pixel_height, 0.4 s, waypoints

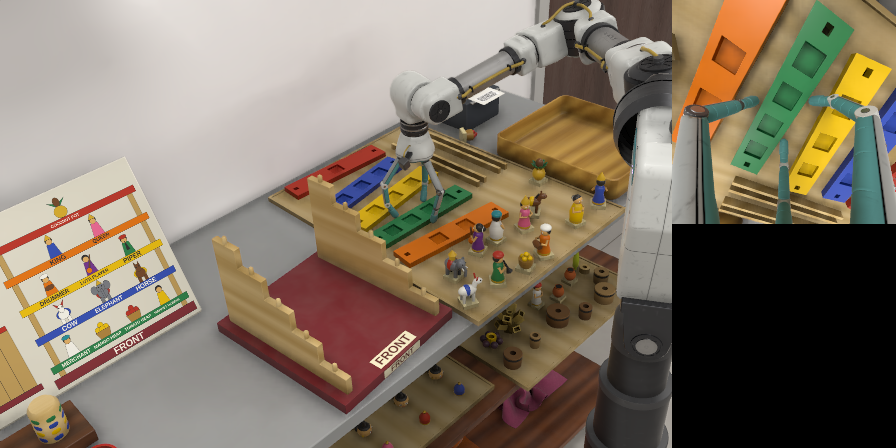R 93 999 1453, 0 100 0, -63 0 77, 86, tips 0 -49 199, 43 25 199, -43 25 200. Base. Camera 1028, -5 57 82, 100 9 0

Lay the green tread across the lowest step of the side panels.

R416211022500500499499t500501500i499499500m501499500 B500500500
